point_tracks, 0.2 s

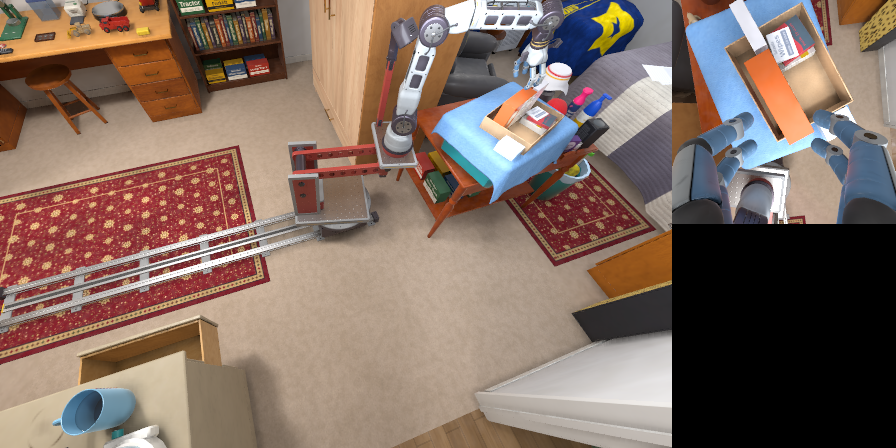R 801 -612 1186, 27 41 87, 23 85 -47, 66, tips 18 -41 146, 18 41 147, -18 41 146, -18 -41 146. Base. Camera 1905, 2 -49 -87
0: (535.1, 51.0, 1.081)
1: (519.7, 71.8, 1.206)
2: (530.7, 84.2, 1.166)
3: (0.018, -0.041, 0.146)
4: (0.018, 0.041, 0.147)
5: (-0.018, 0.041, 0.146)
6: (-0.018, -0.041, 0.146)
base: (0.000, 0.000, 0.000)

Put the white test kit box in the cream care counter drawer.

0: (545.6, 48.1, 1.094)
1: (527.4, 68.2, 1.220)
2: (541.4, 79.8, 1.182)
